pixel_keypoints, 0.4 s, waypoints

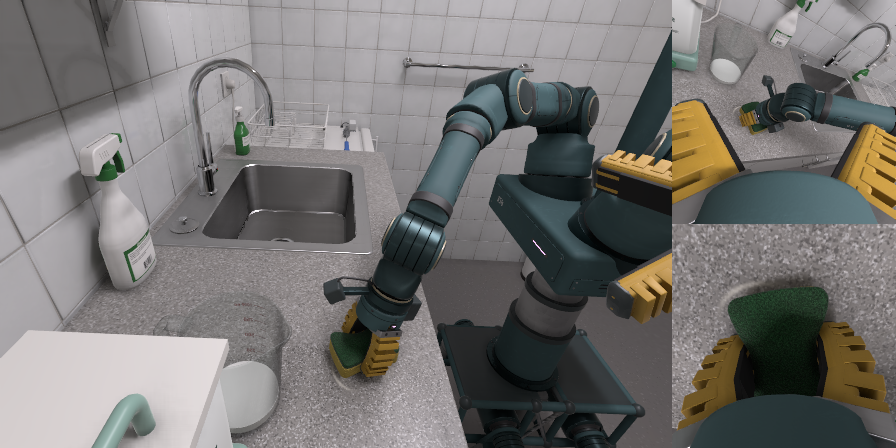R 42 195 553, -32 86 40, -37 -50 79, 47. L 218 4 292, -84 4 53, 30 -78 54, 87. Camera 1376, 4 -86 -52

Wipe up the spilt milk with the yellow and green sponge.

R572598502552712505534665499 L914497499755434503768595494
